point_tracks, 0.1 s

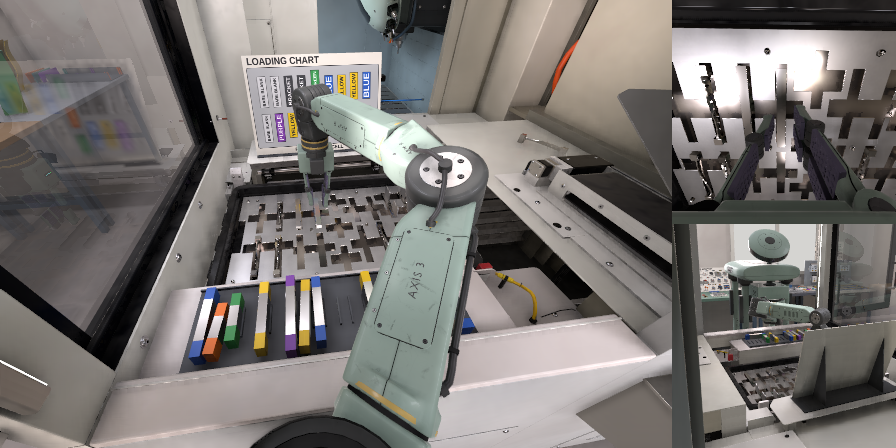R -49 -71 732, 0 76 65, 99 -9 11, 24. Base. Head -8 41. Camera 542, 0 -75 -66
0: (314.7, 156.4, 0.654)
1: (308.7, 197.6, 0.730)
2: (325.0, 196.2, 0.734)
base: (0.000, 0.000, 0.000)
head: (-0.137, 0.718)

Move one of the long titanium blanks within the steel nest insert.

0: (312.7, 160.6, 0.662)
1: (306.9, 200.7, 0.739)
2: (323.0, 199.4, 0.744)
